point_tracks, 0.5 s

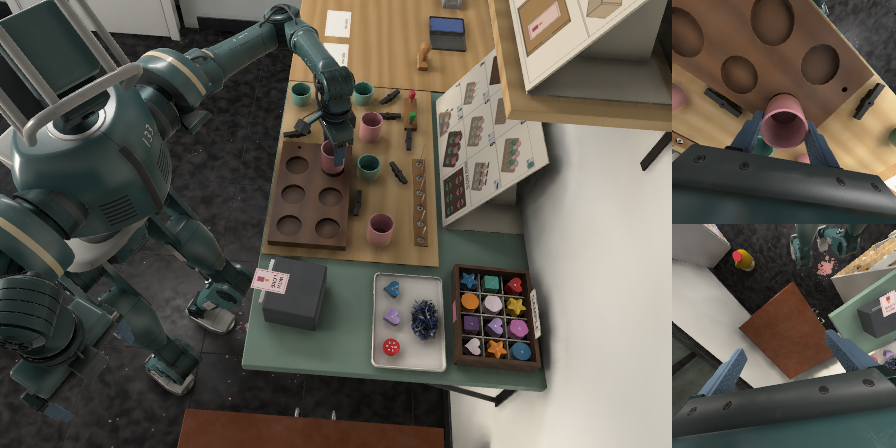R -327 202 704, -4 54 84, 48 -73 49, 110. L -6 -171 1222, -3 54 84, -37 -79 49, 55. Base. Camera 1031, 4 -54 -84
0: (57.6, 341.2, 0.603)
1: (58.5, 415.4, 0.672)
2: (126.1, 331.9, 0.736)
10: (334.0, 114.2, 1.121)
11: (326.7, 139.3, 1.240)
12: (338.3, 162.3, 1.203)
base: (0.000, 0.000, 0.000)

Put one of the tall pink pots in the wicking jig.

0: (57.6, 341.3, 0.603)
1: (58.5, 415.5, 0.672)
2: (126.1, 332.0, 0.736)
10: (334.2, 116.3, 1.126)
11: (327.4, 142.1, 1.244)
12: (338.0, 163.1, 1.210)
